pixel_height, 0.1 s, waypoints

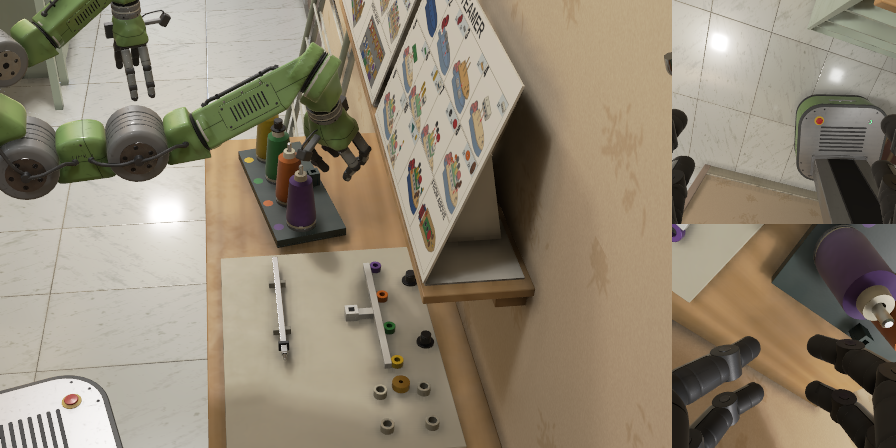R 22 973 1436, 19 92 33, -84 -2 54, 31, tips 18 -23 146, 18 24 147, -18 23 146, -18 -23 146. L -423 1017 1823, 0 100 0, 38 0 -92, 126, tips 18 74 147, 18 -74 147, -18 -74 147, -18 74 147. Base. Camera 1144, 1 61 79, 100 -1 0

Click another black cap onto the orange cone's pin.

R362194143508525492499t500501500i500500500m500500500r500500500 L134076127 B500500500
